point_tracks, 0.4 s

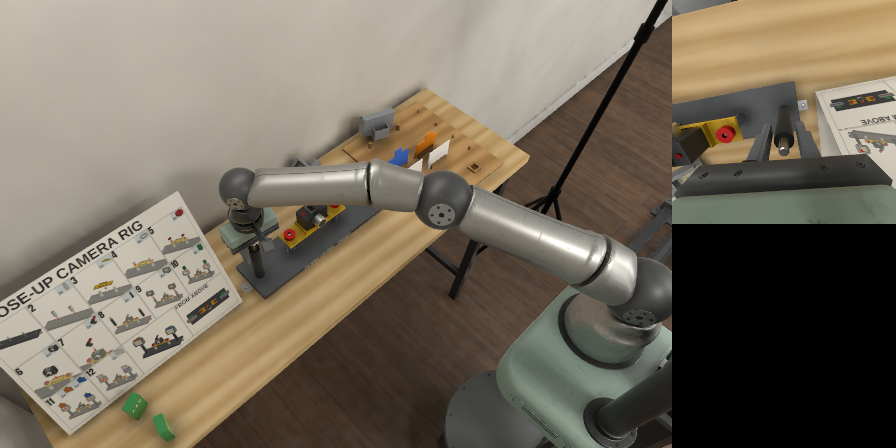R -176 63 1123, -1 57 82, -80 49 -35, 33. Base. Camera 1060, 1 -58 -82
0: (246.8, 220.3, 1.025)
1: (264.6, 245.9, 1.133)
2: (243.8, 258.4, 1.114)
base: (0.000, 0.000, 0.000)

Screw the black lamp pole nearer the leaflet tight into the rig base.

0: (247.4, 220.2, 1.025)
1: (260.0, 247.6, 1.130)
2: (249.3, 256.5, 1.117)
